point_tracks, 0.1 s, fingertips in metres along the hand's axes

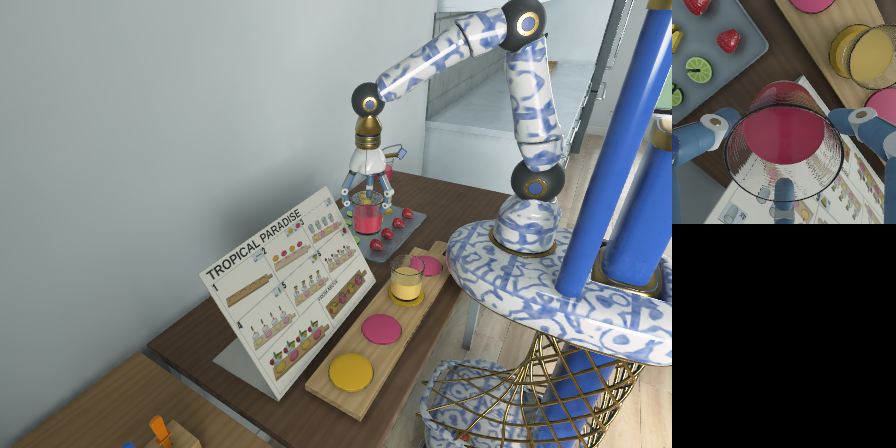R 79 -56 957, 4 85 53, -18 52 -83, 75, tips 0 -46 147, 39 23 146, -39 23 147. Base. Camera 691, -4 -85 -52
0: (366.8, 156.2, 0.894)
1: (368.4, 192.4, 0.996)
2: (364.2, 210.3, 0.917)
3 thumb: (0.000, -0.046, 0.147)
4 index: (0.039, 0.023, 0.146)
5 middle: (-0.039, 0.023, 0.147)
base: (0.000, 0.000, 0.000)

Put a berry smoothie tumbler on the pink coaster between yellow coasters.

0: (366.1, 172.8, 0.864)
1: (366.0, 210.1, 0.960)
2: (365.4, 226.8, 0.892)
3 thumb: (0.000, -0.030, 0.144)
4 index: (0.019, 0.011, 0.142)
5 middle: (-0.019, 0.012, 0.142)
